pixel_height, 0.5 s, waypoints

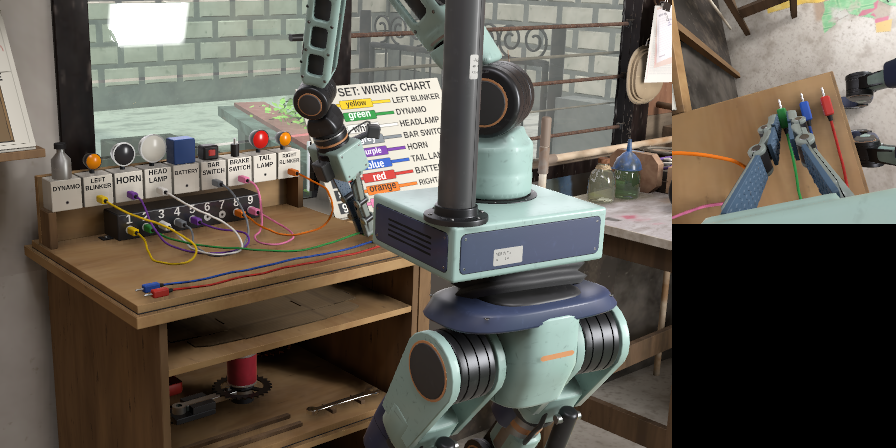R 59 481 1787, 34 91 26, 60 0 -80, 12. Camera 530, 0 26 97, 100 -1 0

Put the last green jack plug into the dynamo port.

R337179137499483500488
